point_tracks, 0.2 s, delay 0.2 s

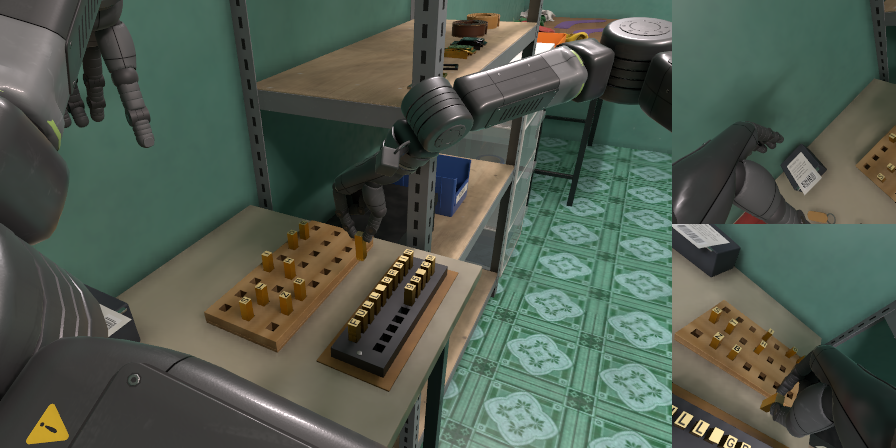R 36 12 739, 4 85 52, -86 -24 46, 2, tips 15 34 124, 16 57 125, 7 44 65, -10 41 58, -21 40 52. L -220 -101 480, 5 86 51, 73 32 -60, 96, tips 15 12 123, 21 -106 124, 4 -106 125, -13 -107 122, -28 -104 102. Base. Camera 1283, -5 -86 -51
0: (357.1, 158.9, 0.676)
1: (364.8, 232.6, 0.734)
2: (352.4, 229.2, 0.744)
3: (0.015, 0.034, 0.124)
4: (0.016, 0.057, 0.125)
5: (0.007, 0.044, 0.065)
6: (-0.010, 0.041, 0.058)
7: (-0.021, 0.040, 0.052)
10: (75.1, -11.6, 0.418)
11: (142.8, 133.8, 0.445)
12: (89.5, 111.2, 0.514)
13: (0.015, 0.012, 0.123)
14: (0.021, -0.106, 0.124)
15: (0.004, -0.106, 0.125)
16: (-0.013, -0.107, 0.122)
17: (-0.028, -0.104, 0.102)
base: (0.000, 0.000, 0.000)

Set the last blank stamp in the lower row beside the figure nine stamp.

0: (396.8, 177.5, 0.619)
1: (400.6, 255.8, 0.677)
2: (387.8, 251.8, 0.687)
3: (0.016, 0.044, 0.121)
4: (0.018, 0.047, 0.122)
5: (0.007, 0.045, 0.062)
6: (-0.011, 0.042, 0.056)
7: (-0.021, 0.041, 0.051)
10: (75.4, -11.9, 0.418)
11: (142.9, 133.6, 0.444)
12: (89.5, 111.0, 0.514)
